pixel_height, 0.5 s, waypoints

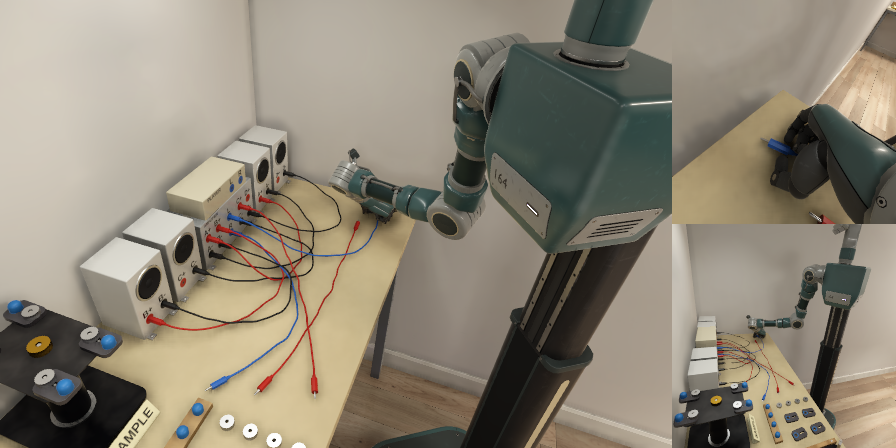R 160 780 1090, 2 92 39, 100 0 -4, 10, tips 17 29 106, 18 65 108, 6 43 74, -10 40 66, -21 39 60. Base. Camera 776, 3 60 80, 100 -4 0

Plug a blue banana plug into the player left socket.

R377213000500499500492t500504500i501492500m500500499r500500500l500500499 B500500500
